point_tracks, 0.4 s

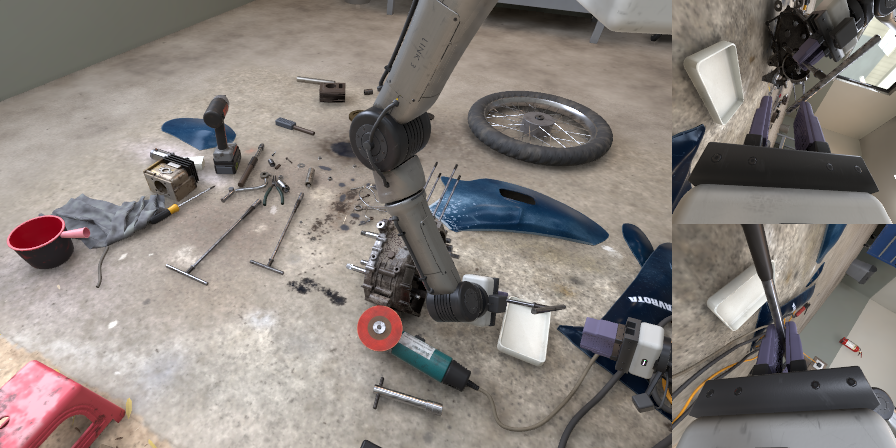R 340 158 837, 73 9 67, 10 -99 2, 8. L 495 214 767, -80 -19 58, -21 -80 -56, 30. Base. Camera 839, 0 -74 -68
0: (466.6, 299.8, 0.756)
1: (494.7, 304.1, 0.837)
2: (496.0, 290.7, 0.837)
10: (668.3, 356.8, 0.698)
11: (591.1, 324.6, 0.753)
12: (587.3, 341.2, 0.781)
base: (0.000, 0.000, 0.000)

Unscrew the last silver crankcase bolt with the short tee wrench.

0: (467.1, 300.3, 0.759)
1: (494.6, 302.4, 0.841)
2: (495.5, 293.1, 0.841)
10: (664.4, 355.6, 0.701)
11: (588.4, 321.4, 0.760)
12: (583.7, 341.8, 0.780)
